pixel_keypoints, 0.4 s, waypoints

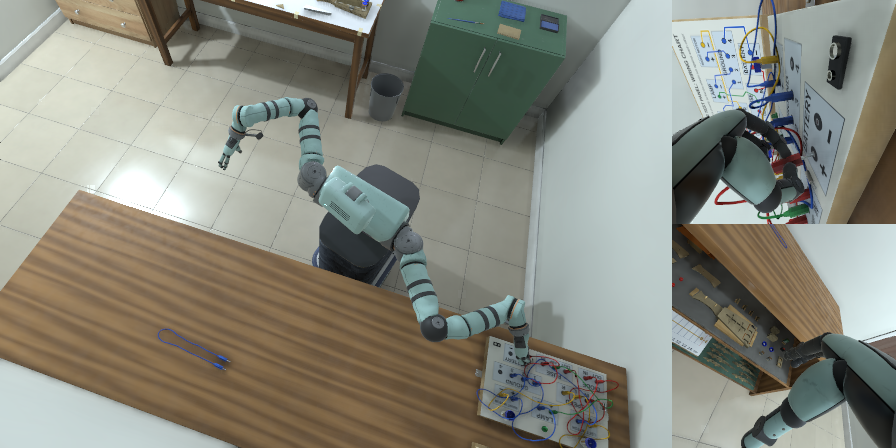R -422 -262 1528, -19 36 91, -57 72 -40, 81, tips 13 -10 103, 18 89 104, 3 90 105. L 670 468 1313, 64 59 50, 29 -78 55, 2, tips 15 -27 90, 17 -46 92, 6 -39 52. Base. Camera 1384, 7 -46 -89

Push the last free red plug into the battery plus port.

R394378500404391500387414500 L674676504688695501688701506t503488494i501512491m500501501 B500500500
